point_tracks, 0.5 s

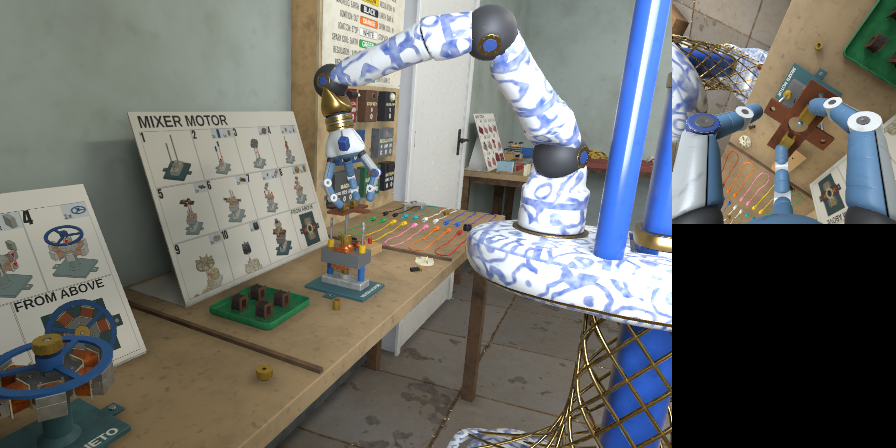R 41 -56 1049, 20 97 10, -84 12 54, 64, tips 0 -36 145, 37 18 146, -38 18 146. Base. Camera 412, 3 -97 -25
0: (342.7, 142.5, 1.036)
1: (370.8, 194.4, 1.026)
2: (337.8, 200.0, 1.071)
3: (0.000, -0.036, 0.145)
4: (0.037, 0.018, 0.146)
5: (-0.038, 0.018, 0.146)
base: (0.000, 0.000, 0.000)

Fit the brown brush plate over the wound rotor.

0: (342.3, 145.0, 1.038)
1: (367.6, 197.2, 1.031)
2: (340.5, 201.9, 1.068)
4: (0.028, 0.016, 0.145)
5: (-0.028, 0.016, 0.145)
